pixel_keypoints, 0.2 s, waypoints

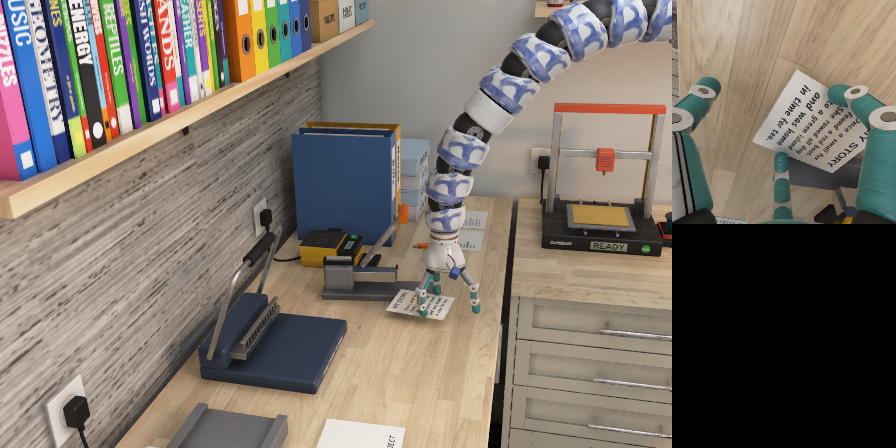R 237 173 1516, 4 93 38, -92 -12 38, 109, tips 0 -75 147, 50 26 146, -51 25 146. Camera 786, -4 -92 -38

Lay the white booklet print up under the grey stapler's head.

R601518556625590562576585546t500500500i479497499m521497499
